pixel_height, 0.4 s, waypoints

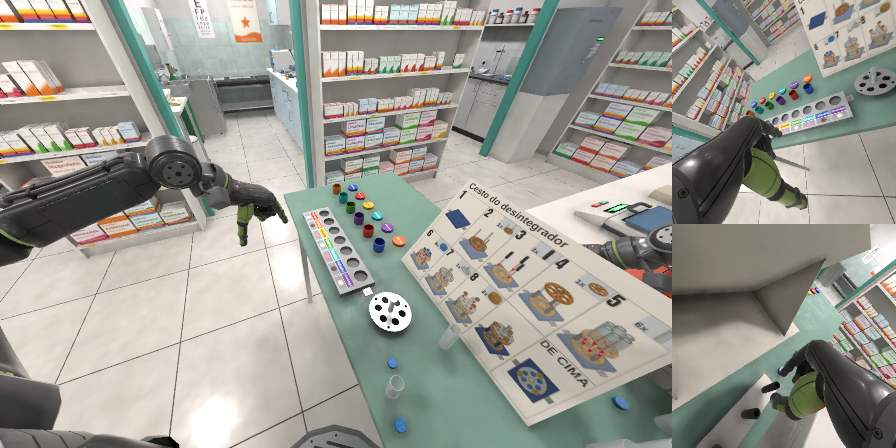R 523 479 335, 0 100 0, -70 0 71, 16, tips 15 25 124, 15 68 125, 6 43 75, -10 40 66, -22 39 60. L -165 350 385, 0 100 0, -72 0 -69, 65, tips 15 7 124, 15 -101 125, 6 -43 74, -10 -40 66, -21 -39 59. Base. Camera 552, 0 65 76, 100 0 0

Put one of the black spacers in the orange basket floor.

R539283060500500500501t500500500i500501500m500500500r500500500l500500500 L264229203500500500499t500500500i500499499m500500500r500500500l501500500
